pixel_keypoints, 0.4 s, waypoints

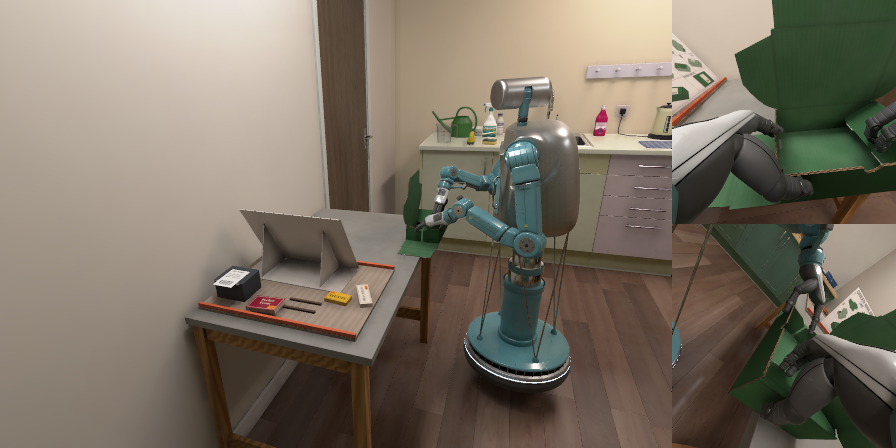R 496 -35 1978, -8 91 40, -52 30 -80, 54, tips 15 12 124, 21 81 126, 4 81 125. L 431 27 1811, 15 53 84, 98 0 -17, 92, tips 21 -7 124, 23 -110 122, 5 -119 124. Base. Camera 771, -6 -93 -37

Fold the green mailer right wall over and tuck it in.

R605453500603486497599491503t500504500i500500500m500501500 L597486500606507501584507500t501498500i496497499m505506502 B500500500
